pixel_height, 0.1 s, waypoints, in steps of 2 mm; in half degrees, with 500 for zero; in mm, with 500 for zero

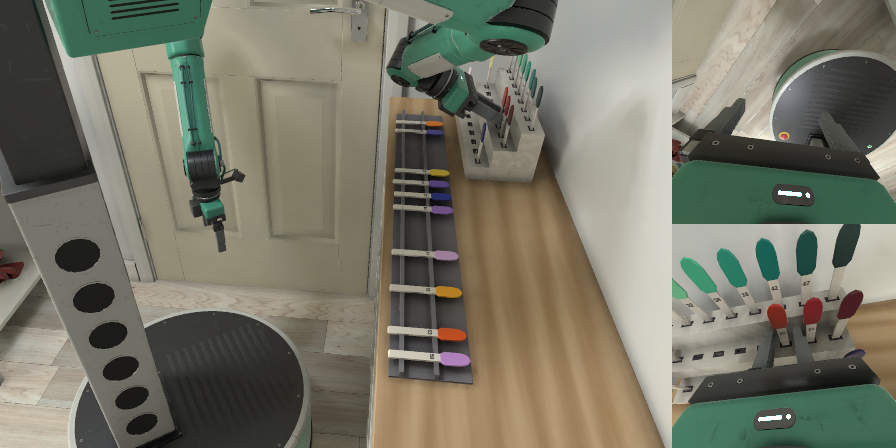R 325 482 961, 88 48 -8, -10 0 -100, 27. L -308 886 1077, 0 100 0, 47 0 -88, 110. Camera 1412, 1 62 78, 100 -1 0

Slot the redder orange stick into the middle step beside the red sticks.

R483108471501500513500 L213233263500498500500
